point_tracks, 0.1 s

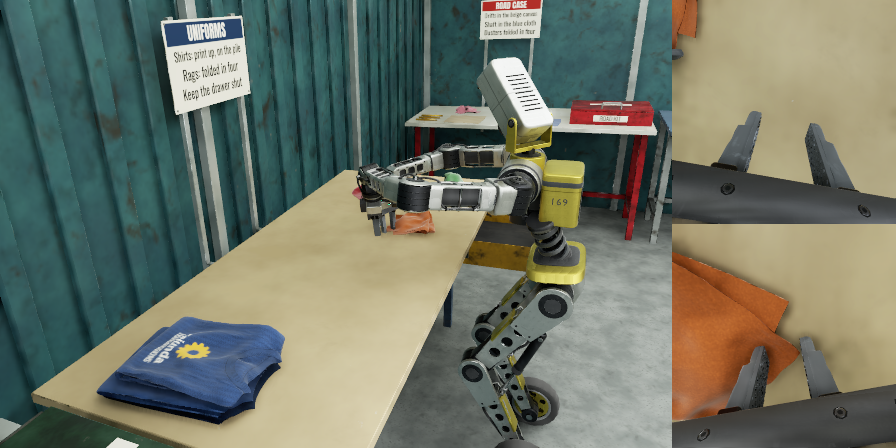R 199 15 2047, 13 90 42, -83 33 -45, 32. L 138 12 1803, 16 81 57, -3 58 -81, 45. Base. Camera 1620, -5 -93 -37
0: (384.6, 197.8, 1.997)
1: (392.8, 224.6, 2.059)
2: (382.0, 229.2, 2.035)
10: (372.1, 196.6, 1.734)
11: (376.6, 232.4, 1.776)
12: (376.0, 221.0, 1.829)
base: (0.000, 0.000, 0.000)

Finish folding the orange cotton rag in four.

0: (385.1, 199.0, 1.999)
1: (393.4, 225.6, 2.062)
2: (383.0, 230.1, 2.039)
10: (372.0, 196.7, 1.735)
11: (376.5, 232.3, 1.777)
12: (375.9, 220.9, 1.830)
